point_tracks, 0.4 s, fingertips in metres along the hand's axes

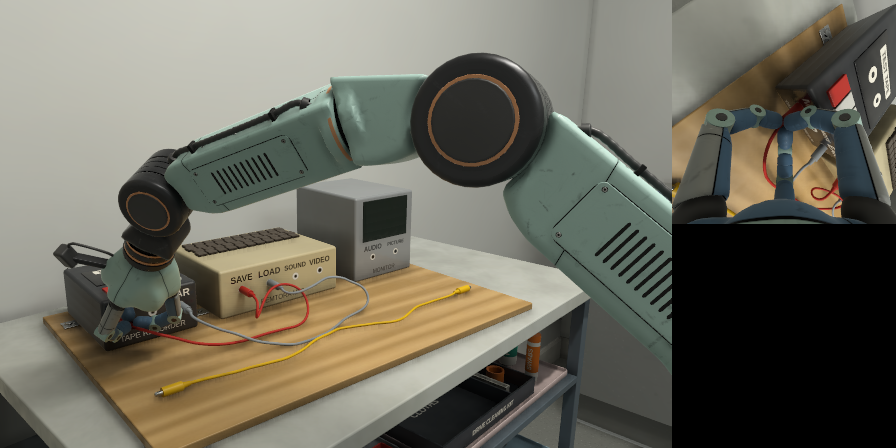R -280 137 790, -37 68 63, 42 -48 77, 5, tips 0 -11 132, 8 4 130, -9 7 132. Base. Camera 1256, 0 -97 -24
0: (143.2, 268.2, 0.715)
1: (122.0, 330.1, 0.780)
2: (134.7, 318.9, 0.800)
3 thumb: (0.000, -0.011, 0.132)
4 index: (0.008, 0.004, 0.130)
5 middle: (-0.009, 0.007, 0.132)
base: (0.000, 0.000, 0.000)

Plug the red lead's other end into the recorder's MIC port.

0: (144.4, 268.0, 0.710)
1: (117.8, 334.7, 0.769)
2: (140.4, 314.8, 0.803)
3 thumb: (0.000, -0.019, 0.132)
4 index: (0.019, 0.011, 0.134)
5 middle: (-0.016, 0.010, 0.133)
